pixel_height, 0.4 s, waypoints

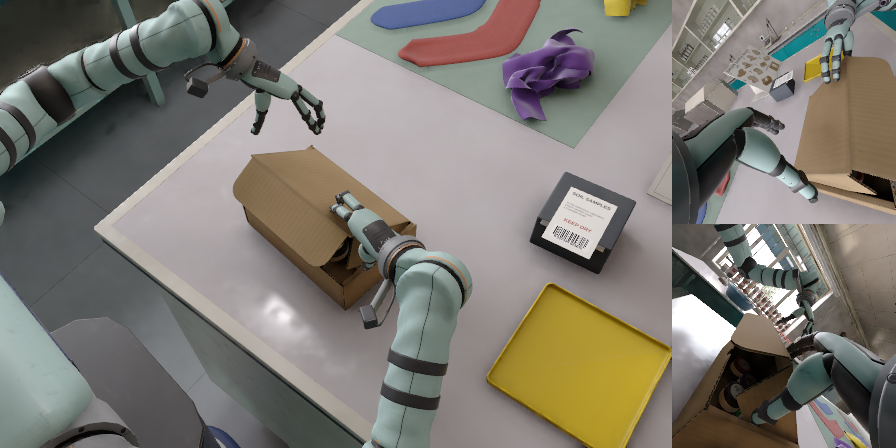R -25 787 530, -28 84 47, -42 -55 72, 81, tips 13 -10 103, 18 85 105, 4 90 105. L -121 741 704, 5 99 -15, -100 6 6, 81, tips 13 10 103, 18 -87 105, 4 -90 105. Base. Camera 924, -5 82 57, 100 6 0

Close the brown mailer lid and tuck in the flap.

R349237134498501498499t500500501i500489503m500500500 L300133168486478519500t500500500i500498499m500500500 B500500500
